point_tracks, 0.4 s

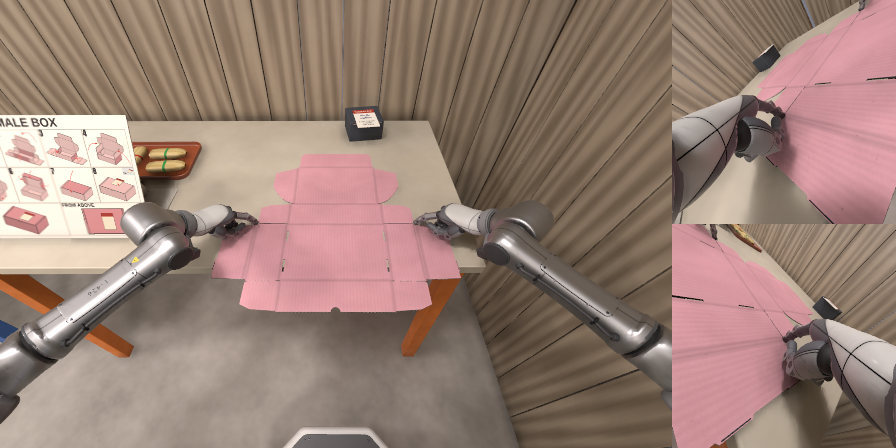R 270 38 783, -11 53 84, -58 -72 38, 0, tips 27 86 102, 31 119 131, 6 44 70, -11 41 64. L -268 39 781, 10 53 84, -53 74 -40, 0, tips 27 -85 102, 31 -119 131, 5 -44 70, -11 -40 63. Base. Head 0 49. Camera 1390, 0 -66 -75
0: (458.2, 211.8, 0.682)
1: (440.0, 240.1, 0.779)
2: (434.6, 234.5, 0.787)
3: (0.027, 0.086, 0.102)
4: (0.031, 0.119, 0.131)
5: (0.006, 0.044, 0.070)
6: (-0.011, 0.041, 0.064)
10: (213.3, 212.4, 0.680)
11: (230.9, 240.8, 0.777)
12: (236.0, 235.0, 0.785)
13: (0.027, -0.085, 0.102)
14: (0.031, -0.119, 0.131)
15: (0.005, -0.044, 0.070)
16: (-0.011, -0.040, 0.063)
base: (0.000, 0.000, 0.000)
head: (0.006, 0.852)

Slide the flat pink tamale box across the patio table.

0: (459.1, 209.3, 0.677)
1: (441.1, 238.5, 0.774)
2: (435.7, 233.0, 0.782)
4: (0.031, 0.113, 0.133)
5: (0.006, 0.044, 0.069)
10: (212.5, 208.4, 0.672)
11: (230.1, 237.9, 0.768)
12: (235.3, 232.1, 0.776)
14: (0.032, -0.116, 0.132)
15: (0.006, -0.043, 0.070)
16: (-0.011, -0.040, 0.064)
